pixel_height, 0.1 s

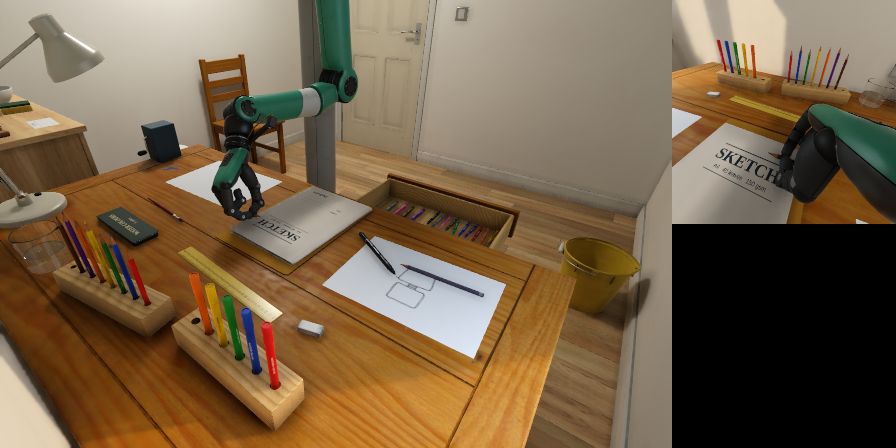R -204 440 728, 37 90 -24, -55 0 -84, 0, tips 24 47 133, 27 67 136, 9 55 81. Camera 580, 0 53 85, 100 0 0

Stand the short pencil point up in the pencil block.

R270216148501480502500t501508496i502493496m500501498
